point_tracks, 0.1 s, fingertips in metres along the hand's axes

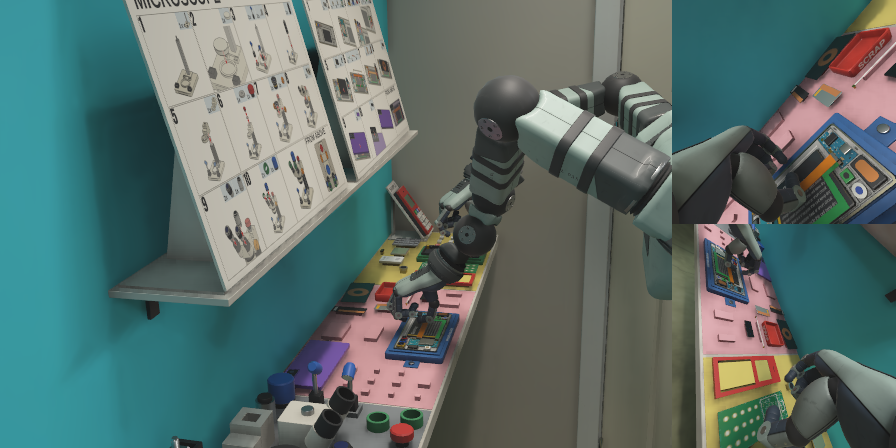R 252 25 1648, 5 96 28, -95 13 -28, 22, tips 14 16 90, 13 63 92, 5 37 62, -8 34 56. L 132 174 1390, -2 95 30, 98 8 -19, 7, tips 15 -25 91, 15 -53 92, 5 -36 62, -8 -34 56. Base. Camera 591, -5 -96 -28
0: (456.7, 178.3, 1.615)
1: (466.1, 233.7, 1.654)
2: (447.8, 236.3, 1.642)
3 thumb: (0.014, 0.016, 0.090)
4 index: (0.013, 0.063, 0.092)
5 middle: (0.005, 0.037, 0.062)
6 ring: (-0.008, 0.034, 0.056)
10: (413.9, 258.2, 1.354)
11: (418.2, 323.8, 1.387)
12: (402.8, 322.1, 1.392)
13 thumb: (0.015, -0.025, 0.091)
14 index: (0.015, -0.053, 0.092)
15 middle: (0.005, -0.036, 0.062)
16 ring: (-0.008, -0.034, 0.056)
base: (0.000, 0.000, 0.000)

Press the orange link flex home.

0: (456.6, 178.4, 1.614)
1: (466.0, 233.7, 1.654)
2: (447.8, 236.4, 1.642)
3 thumb: (0.014, 0.015, 0.090)
4 index: (0.014, 0.062, 0.092)
5 middle: (0.005, 0.037, 0.063)
10: (415.9, 257.6, 1.353)
11: (420.2, 323.3, 1.387)
12: (405.0, 321.4, 1.393)
14 index: (0.014, -0.053, 0.091)
